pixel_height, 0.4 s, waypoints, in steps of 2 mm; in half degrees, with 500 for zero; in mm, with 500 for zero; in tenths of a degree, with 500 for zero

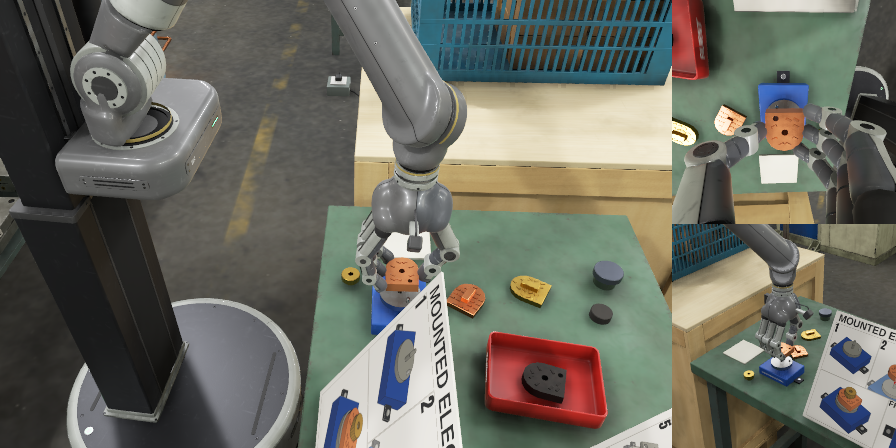R 95 663 647, -3 100 0, -99 -3 11, 46, tips 0 -34 175, 30 33 178, 0 35 178, -30 25 176. Base. Camera 1586, -1 66 75, 100 2 0

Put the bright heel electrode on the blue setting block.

R402269459500500500485t500516496i500489497m500487497r500498499 B500500500
